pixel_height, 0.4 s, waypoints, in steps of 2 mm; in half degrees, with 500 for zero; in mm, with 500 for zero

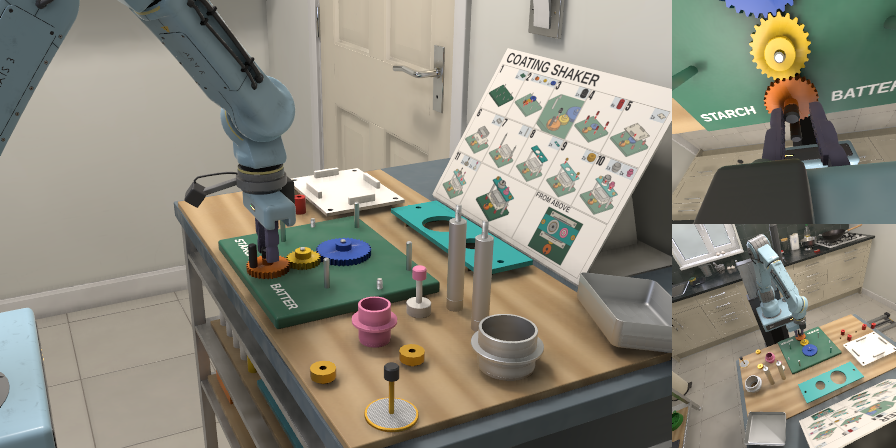R -111 441 1006, -1 100 0, 40 0 -91, 26. Camera 1367, -1 38 93, 100 2 0

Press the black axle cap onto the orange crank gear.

R263236468500500500500
